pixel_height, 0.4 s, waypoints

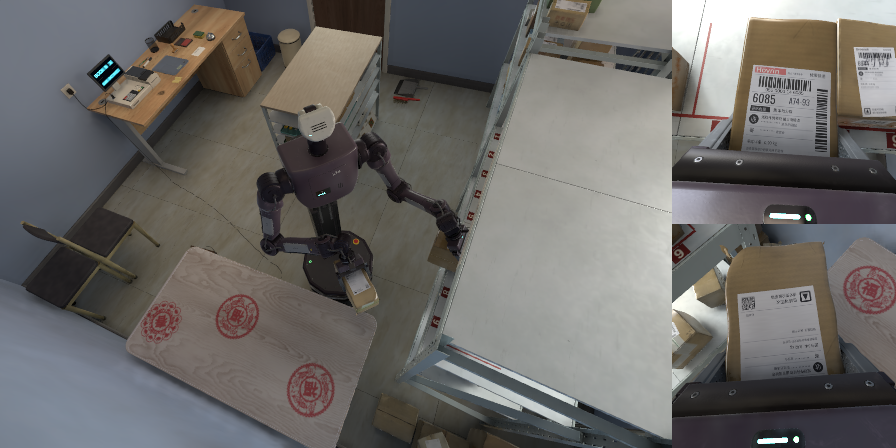R -26 1356 450, 23 81 -53, -92 0 -40, 108. L 446 1310 562, 52 82 -25, -44 0 -90, 97. Base. Camera 1748, -7 87 48, 100 8 0

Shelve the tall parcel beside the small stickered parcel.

R355281394500500500490 L490259435500500500490 B500500500
